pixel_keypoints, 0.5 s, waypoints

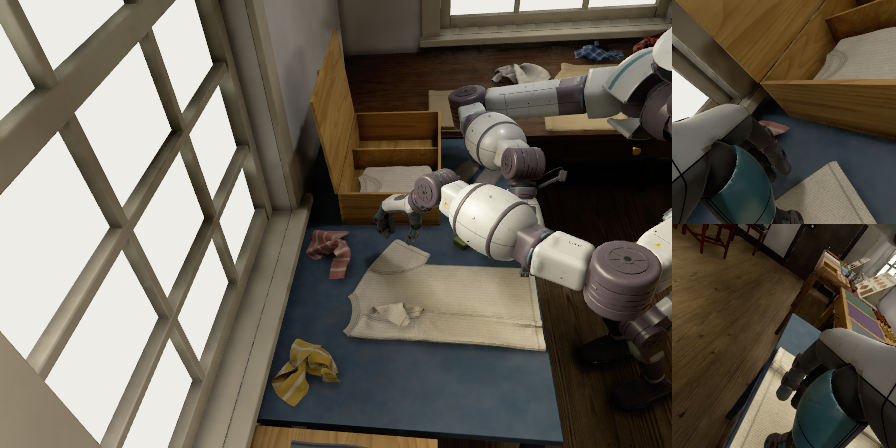R 492 95 1395, 12 77 63, -13 64 -76, 40, tips 22 28 153, 30 88 155, 6 89 155. L 175 28 1504, 5 76 64, 76 39 -52, 43, tips 21 -27 153, 30 -90 155, 6 -90 154. Base. Camera 1156, -11 -73 -67

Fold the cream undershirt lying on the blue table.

R692496531687537527689558532t500500500i500500500m500500500 L562461521568521517559496529t500501500i500499500 B500500500
